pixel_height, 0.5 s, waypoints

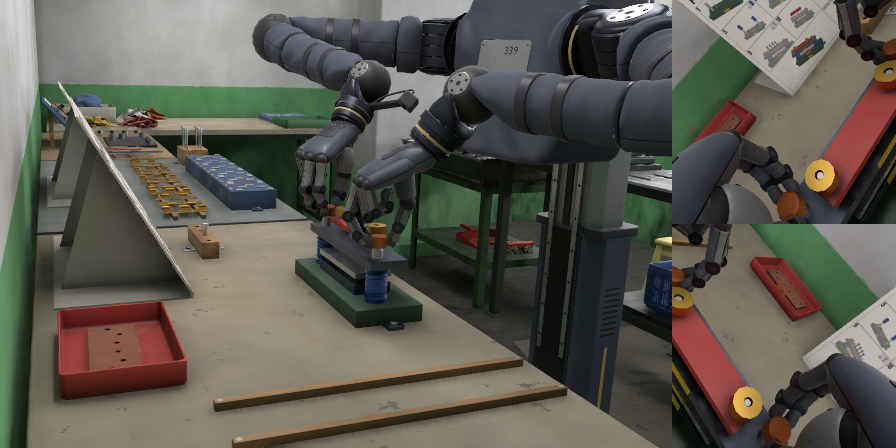R -5 232 1129, 0 100 -3, -69 -2 -72, 16, tips 15 31 124, 23 62 125, 6 62 125, -10 43 56, -22 41 51. L 67 235 946, -1 100 3, 100 1 -6, 16, tips 15 -32 124, 24 -63 125, 6 -63 125, -10 -43 56, -22 -42 50. Base. Camera 352, 1 23 97, 100 -3 0

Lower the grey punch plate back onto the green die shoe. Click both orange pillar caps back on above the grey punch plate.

R327210111499500500485t502519494i498490497m500490496r500500500l500500500 L378245103501500501485t501488497i499506499m500506498r500500500l500500500 B500500500
